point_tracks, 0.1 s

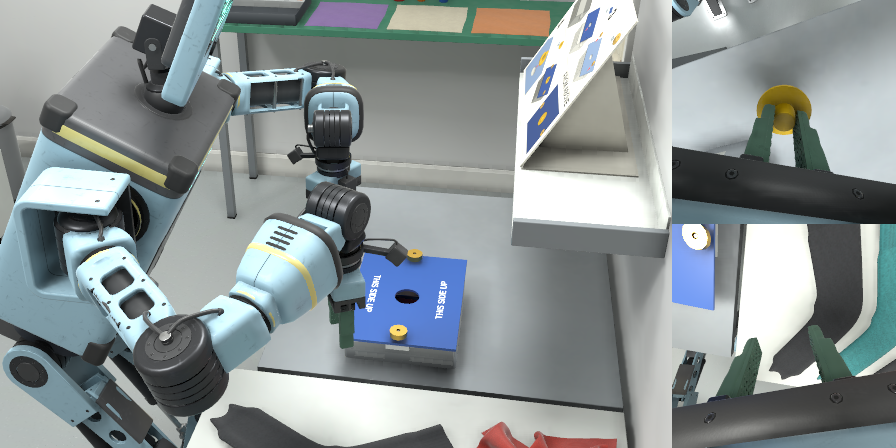R 8 157 1351, 2 85 53, 25 51 -82, 50. L -2 -2 1770, 2 85 53, 67 -41 63, 21. Base. Camera 1041, -2 -84 -53
0: (338.5, 261.7, 1.286)
1: (334.5, 313.1, 1.379)
2: (346.3, 341.0, 1.322)
10: (332.5, 168.9, 1.706)
11: (340.5, 218.0, 1.782)
12: (326.9, 226.2, 1.757)
base: (0.000, 0.000, 0.000)

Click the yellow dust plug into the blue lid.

0: (338.5, 261.8, 1.286)
1: (334.5, 313.1, 1.379)
2: (346.3, 341.1, 1.322)
10: (336.4, 165.5, 1.685)
11: (341.2, 217.2, 1.755)
12: (334.2, 221.5, 1.742)
